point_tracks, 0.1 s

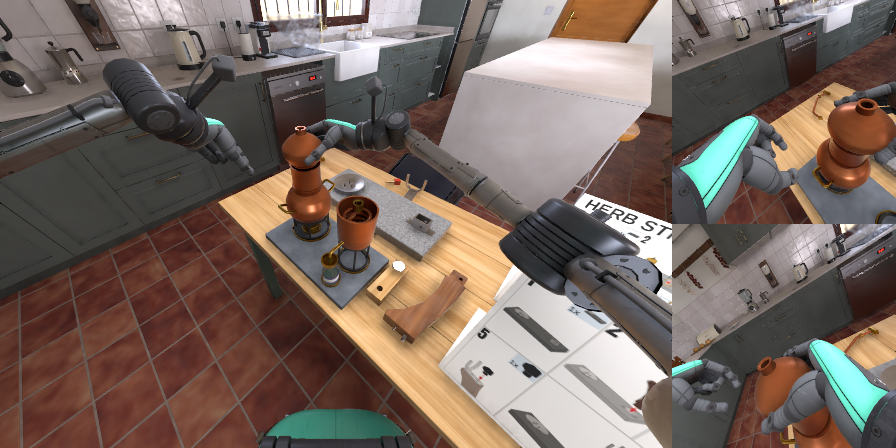R -79 -182 536, -87 48 3, -35 -68 64, 95, tips 14 -10 123, 20 102 126, 3 97 127, -12 97 122, -28 97 106. L -197 -130 488, 37 50 78, 47 63 -62, 18, tips 15 -24 125, 15 -70 125, 7 -43 74, -10 -40 66, -22 -39 59. Base. Head 0 38. Camera 1291, 0 -70 -71
0: (345.8, 122.0, 0.532)
1: (308.5, 159.1, 0.499)
2: (296.1, 136.5, 0.572)
3: (0.014, -0.010, 0.123)
4: (0.020, 0.102, 0.126)
5: (0.003, 0.097, 0.127)
6: (-0.012, 0.097, 0.122)
7: (-0.028, 0.097, 0.106)
10: (198.0, 115.2, 0.394)
11: (246.7, 167.6, 0.476)
12: (243.0, 159.4, 0.500)
13: (0.015, -0.024, 0.125)
14: (0.015, -0.070, 0.125)
15: (0.007, -0.043, 0.074)
16: (-0.010, -0.040, 0.066)
17: (-0.022, -0.039, 0.059)
base: (0.000, 0.000, 0.000)
head: (-0.001, 0.663)

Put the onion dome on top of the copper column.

0: (346.2, 123.7, 0.535)
1: (308.0, 158.8, 0.507)
2: (297.3, 139.1, 0.571)
3: (0.013, 0.015, 0.127)
4: (0.017, 0.088, 0.128)
5: (0.006, 0.083, 0.126)
10: (197.9, 115.1, 0.394)
11: (246.7, 167.6, 0.476)
12: (242.9, 159.4, 0.500)
17: (-0.021, -0.039, 0.059)
